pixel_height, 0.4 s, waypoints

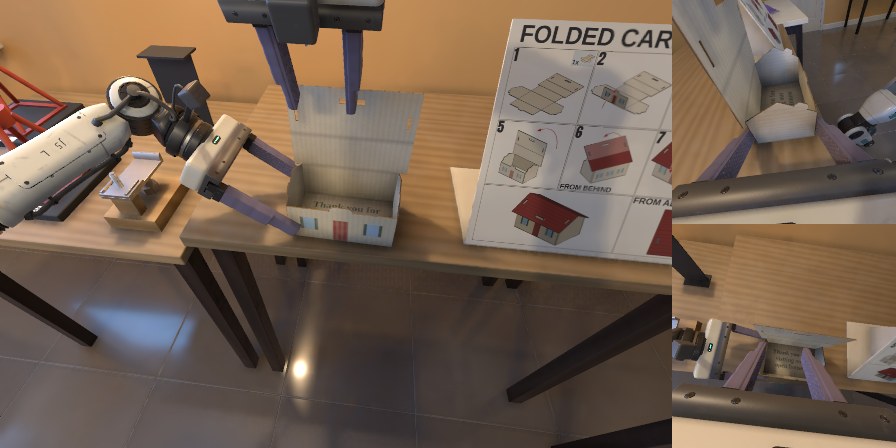R -17 178 359, 6 89 44, 99 1 -15, 60. L -61 357 364, 81 57 -13, -15 0 -99, 101. Base. Head 2 49. Camera 383, 0 75 66, 100 0 0

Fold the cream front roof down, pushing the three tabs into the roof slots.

R355057226504500499500 L298201025500500500499 B500500500
